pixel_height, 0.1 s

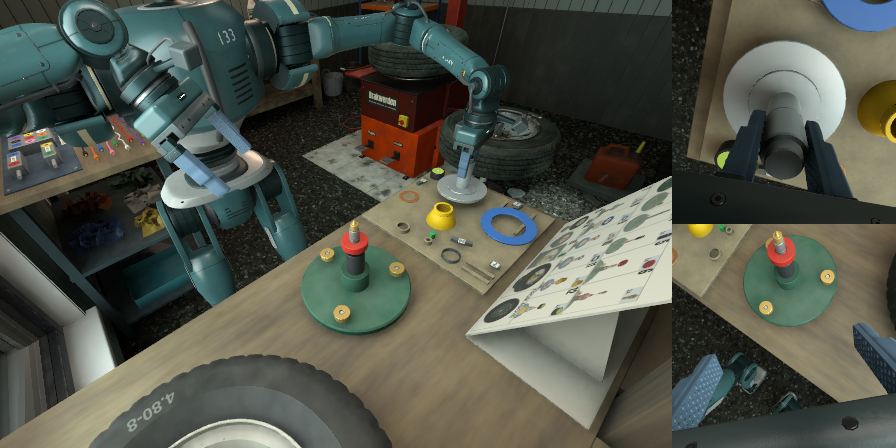R -173 236 418, 54 84 -2, -5 1 -100, 110. L 303 434 684, 0 100 1, -68 1 -73, 31. Base. Camera 526, -4 66 75, 100 6 0

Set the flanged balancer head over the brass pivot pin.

R230163291 L460162129500500500492 B500500500
